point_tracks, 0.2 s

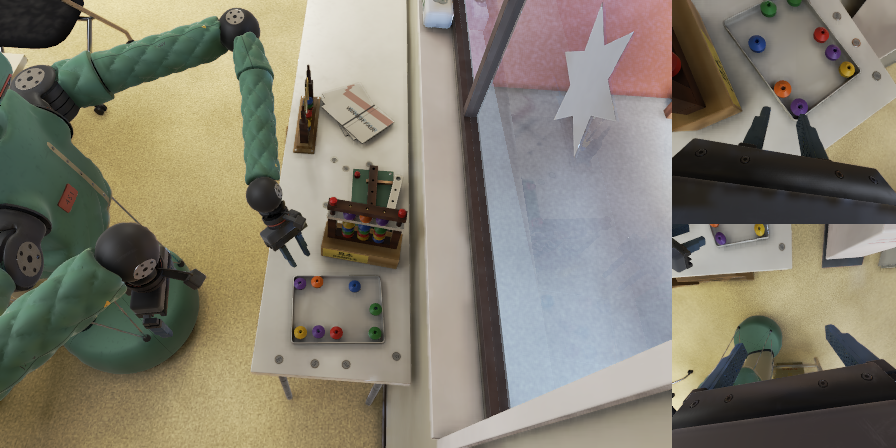R -314 144 872, -3 49 87, 10 87 -49, 110. L -100 89 1257, 37 77 52, -73 59 -36, 38. Base. Camera 1221, 3 -49 -87
0: (146.2, 274.6, 0.767)
1: (169.6, 268.3, 0.904)
2: (164.2, 334.3, 0.840)
10: (278.7, 221.6, 1.195)
11: (289.8, 262.6, 1.247)
12: (306.0, 249.5, 1.268)
base: (0.000, 0.000, 0.000)

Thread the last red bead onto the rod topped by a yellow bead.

0: (146.2, 274.5, 0.767)
1: (169.5, 268.2, 0.903)
2: (164.2, 334.2, 0.840)
10: (290.5, 239.8, 1.172)
11: (298.0, 281.8, 1.223)
12: (316.0, 270.0, 1.241)
